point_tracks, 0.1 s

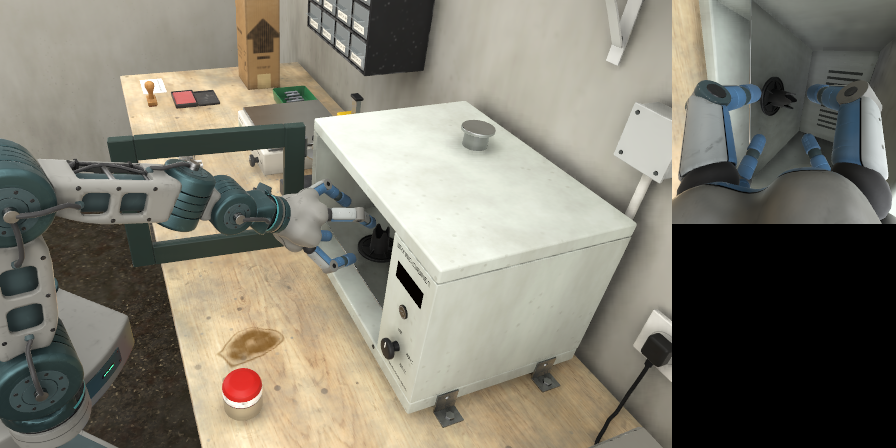R 18 9 977, 69 14 71, 72 -24 -65, 86, tips 0 -53 157, 53 0 157, 0 52 157, -53 0 157. Camera 1657, 6 -81 -59
0: (296.0, 218.1, 0.891)
1: (324.1, 234.5, 1.011)
2: (366.8, 221.2, 0.942)
3: (0.000, -0.053, 0.157)
4: (0.053, 0.000, 0.157)
5: (0.000, 0.052, 0.157)
6: (-0.053, 0.000, 0.157)

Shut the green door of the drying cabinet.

0: (266.0, 215.2, 0.863)
1: (298.1, 232.8, 0.983)
2: (340.7, 219.0, 0.914)
